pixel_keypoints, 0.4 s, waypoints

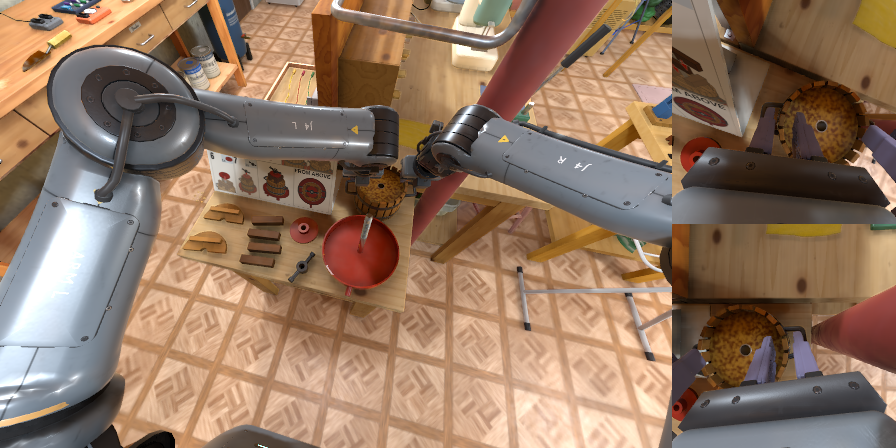R 211 -134 640, 2 0 100, 100 4 -2, 27. L 67 -140 642, 2 0 100, 100 4 -2, 27. Base. Camera 645, 0 -46 -89

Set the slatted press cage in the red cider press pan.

R583425548561438539577438540 L526422548529436539513435539 B500500500
